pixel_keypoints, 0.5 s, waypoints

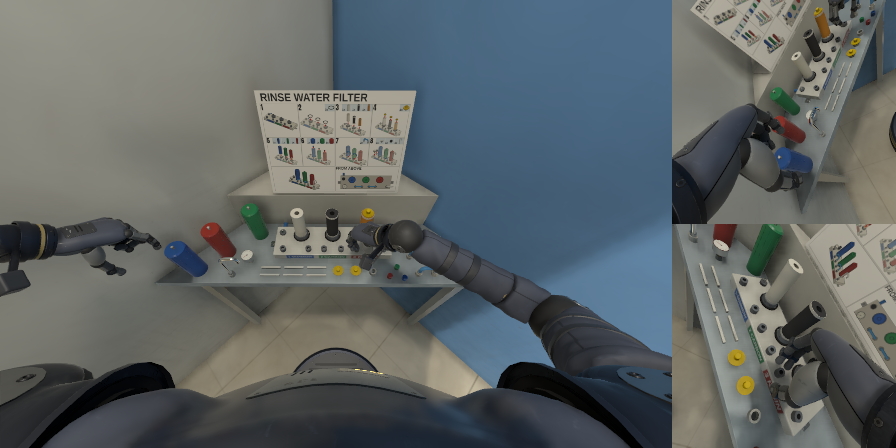R 72 83 692, 0 58 82, -66 -62 43, 27, tips 15 26 125, 24 68 125, 6 67 126, -10 40 66, -22 39 59. L -444 76 502, 0 57 82, -62 64 -45, 43, tips 15 -8 125, 15 -86 126, 6 -44 74, -10 -40 66, -21 -39 60. Base. Head 0 55. Camera 737, 0 -57 -82

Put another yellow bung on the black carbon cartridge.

R523533564525567555515552554t500500500i500500500m500499500r500500500l500500500 L255505499289562502314537496t500500500i500500500m500500500r500500500l500500500 B500500500
